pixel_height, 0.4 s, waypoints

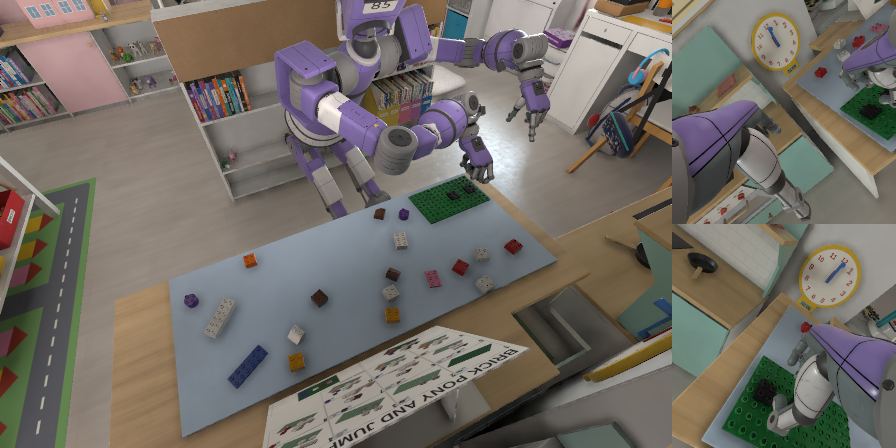R 396 683 738, 1 100 -1, 42 -2 -91, 29, tips 16 17 107, 16 77 108, 6 43 74, -10 40 66. L 551 592 856, 0 100 0, -26 0 97, 71, tips 15 12 123, 15 -104 124, 6 -44 74, -10 -41 66. Base. Camera 753, -4 77 64, 100 5 0

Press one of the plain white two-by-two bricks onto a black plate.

R472176070500500500565t500473517i505526517m498556551r500500499 L520127162500500500501t500500500i500498500m500500500r500500500 B500500500
